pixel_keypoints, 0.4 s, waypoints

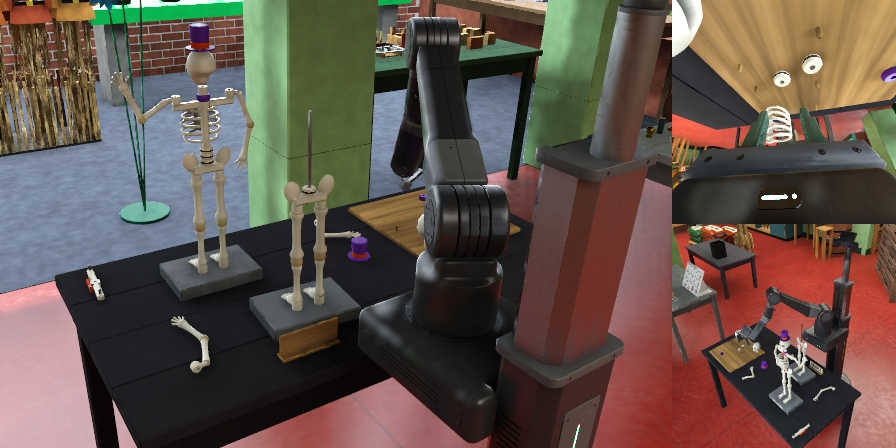R 320 -63 1795, 53 63 57, -39 -41 82, 45. Base. Camera 814, 3 -90 -44

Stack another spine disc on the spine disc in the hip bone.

R596451516 B500500500
